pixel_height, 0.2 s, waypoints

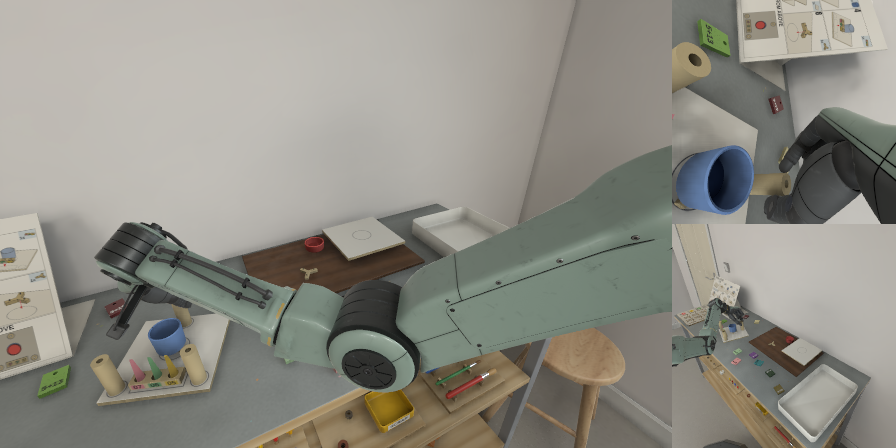R -363 420 491, 19 86 47, -92 -2 40, 20, tips 19 29 149, 20 82 150, 8 53 83, -13 50 73. Base. Camera 500, -2 46 89, 100 5 0

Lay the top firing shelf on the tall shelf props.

R171291100500500500499t501501500i500500500m500501504r500499506
